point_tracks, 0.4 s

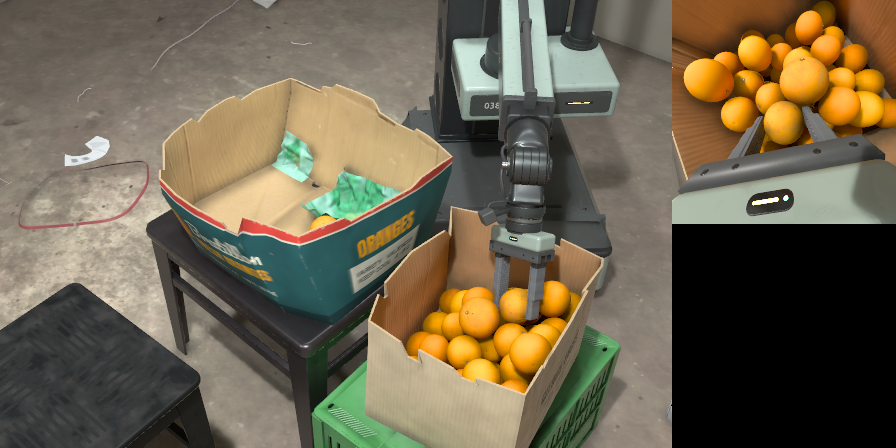R 327 150 1474, -4 98 21, -61 -19 77, 63. Camera 1563, -3 -75 -66
0: (521.0, 241.6, 1.448)
1: (533.4, 312.3, 1.442)
2: (497.8, 299.8, 1.506)

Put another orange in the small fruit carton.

0: (521.4, 240.1, 1.446)
1: (539.4, 312.9, 1.430)
2: (493.0, 296.7, 1.514)
